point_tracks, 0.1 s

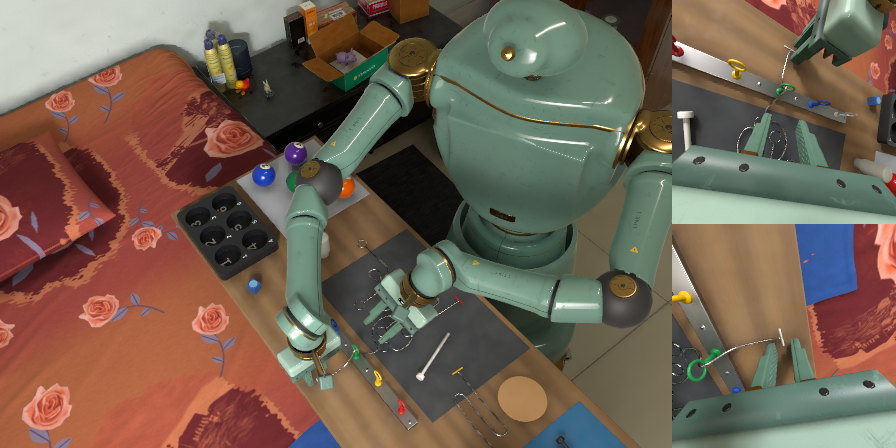R -41 291 1285, 7 62 78, -81 50 -32, 20. L 81 201 1291, -50 61 61, -62 -75 25, 35. Base. Camera 1191, -7 -62 -78
0: (307.6, 344.2, 1.192)
1: (322.4, 368.1, 1.292)
2: (305.5, 379.9, 1.279)
10: (412.4, 292.8, 1.218)
11: (368.0, 315.8, 1.297)
12: (385.9, 338.2, 1.284)
base: (0.000, 0.000, 0.000)

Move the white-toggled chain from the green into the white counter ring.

0: (307.4, 344.7, 1.194)
1: (322.5, 368.6, 1.293)
2: (305.6, 380.4, 1.281)
10: (412.3, 293.0, 1.218)
11: (367.8, 316.0, 1.297)
12: (385.8, 338.3, 1.284)
